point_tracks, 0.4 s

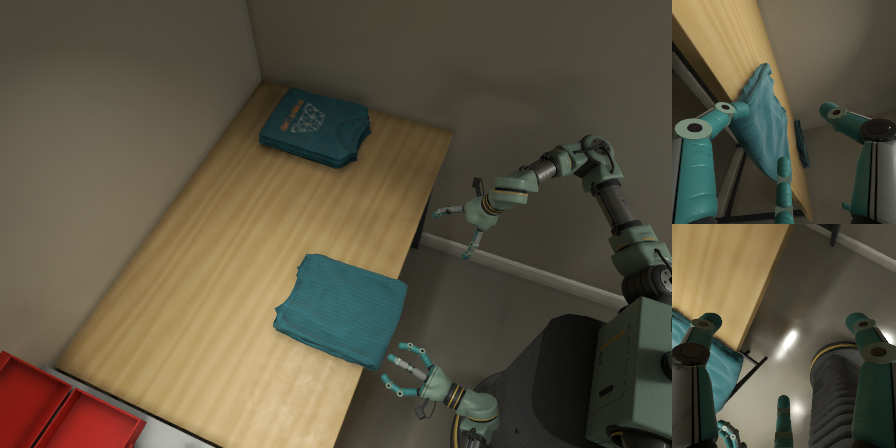R 358 14 1358, -29 40 87, 87 49 6, 142, tips 0 -82 146, 71 41 146, -71 41 146. L 150 353 1216, -84 -42 34, -18 -38 -91, 89, tips 0 53 146, 45 -26 147, -45 -26 146. Base. Camera 1297, -3 -54 -84
0: (483.1, 209.9, 1.254)
1: (435.6, 213.8, 1.354)
2: (483.7, 241.7, 1.363)
3: (0.000, -0.082, 0.146)
4: (0.071, 0.041, 0.146)
5: (-0.071, 0.041, 0.146)
10: (436.1, 385.4, 1.175)
11: (391.9, 357.7, 1.167)
12: (394.8, 362.7, 1.265)
13: (0.000, 0.053, 0.146)
14: (0.045, -0.026, 0.147)
15: (-0.045, -0.026, 0.146)
base: (0.000, 0.000, 0.000)

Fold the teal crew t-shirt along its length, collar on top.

0: (483.0, 210.0, 1.254)
1: (435.5, 213.9, 1.354)
2: (483.7, 241.7, 1.363)
3: (0.000, -0.083, 0.146)
10: (442.0, 393.6, 1.181)
11: (395.2, 369.4, 1.180)
12: (398.4, 380.4, 1.270)
13: (0.000, 0.052, 0.146)
14: (0.046, -0.026, 0.147)
